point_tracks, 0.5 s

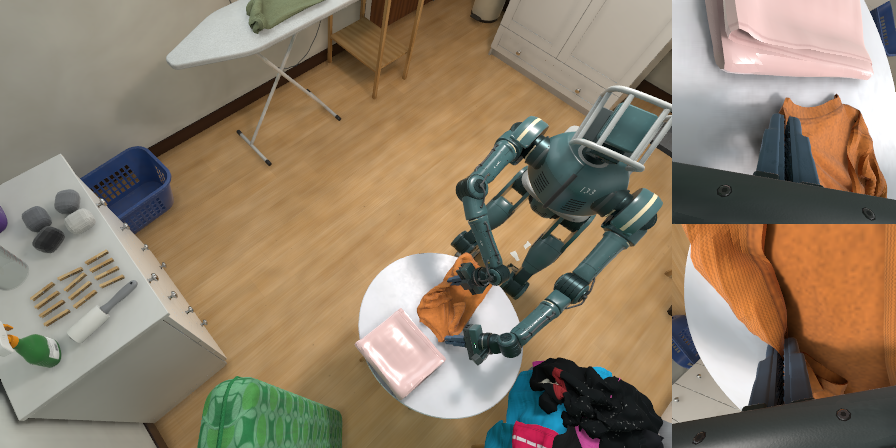R 441 218 1475, -49 23 84, 59 80 13, 4. L 401 412 1375, -72 13 68, -23 -97 -6, 3. Base. Camera 2134, 2 -47 -88
0: (476.0, 276.8, 1.374)
1: (449.2, 278.0, 1.473)
2: (452.6, 282.8, 1.476)
10: (481.0, 341.8, 1.293)
11: (447.3, 335.9, 1.374)
12: (448.7, 342.1, 1.376)
base: (0.000, 0.000, 0.000)

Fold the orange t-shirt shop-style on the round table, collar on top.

0: (473.8, 275.7, 1.381)
1: (447.5, 277.2, 1.480)
2: (450.4, 281.3, 1.483)
10: (481.0, 341.8, 1.293)
11: (447.4, 336.3, 1.374)
12: (448.6, 341.7, 1.375)
